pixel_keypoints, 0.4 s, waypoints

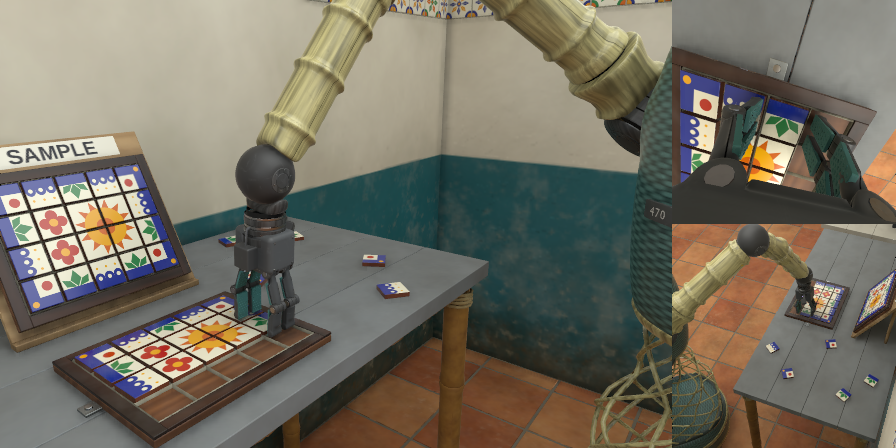R -116 144 837, -6 94 34, 77 25 -58, 64. Base. Camera 410, -1 -96 -28

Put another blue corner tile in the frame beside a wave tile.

R428523500 B500500500
